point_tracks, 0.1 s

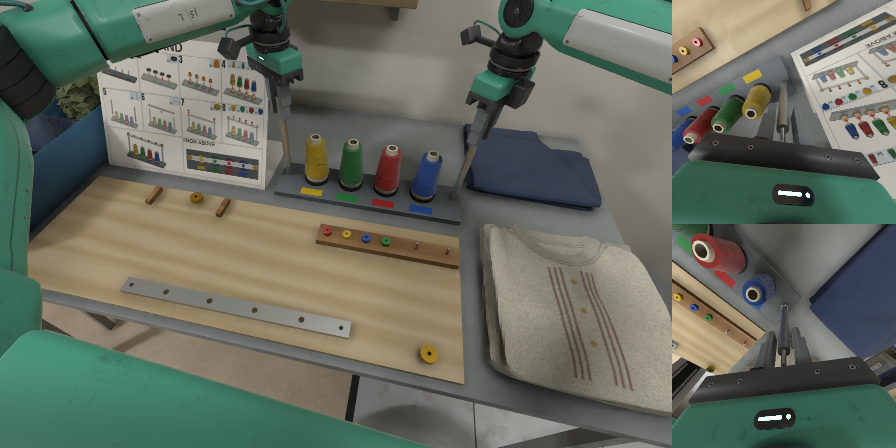R 270 -167 596, -2 64 77, 76 -49 43, 23. L -114 -234 647, -1 64 76, -68 -57 47, 23. Base. Head 15 50. Camera 537, 1 -64 -77
0: (506.2, 69.4, 0.504)
1: (471.8, 138.3, 0.587)
2: (484.8, 129.9, 0.606)
10: (271.0, 45.3, 0.556)
11: (273.2, 104.2, 0.658)
12: (285.7, 112.6, 0.637)
base: (0.000, 0.000, 0.000)
head: (0.257, 0.868)

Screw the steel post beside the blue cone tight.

0: (506.0, 69.6, 0.505)
1: (477.0, 140.5, 0.584)
2: (479.4, 128.1, 0.610)
10: (270.8, 45.7, 0.555)
11: (269.9, 106.5, 0.652)
12: (289.0, 110.6, 0.643)
head: (0.255, 0.866)
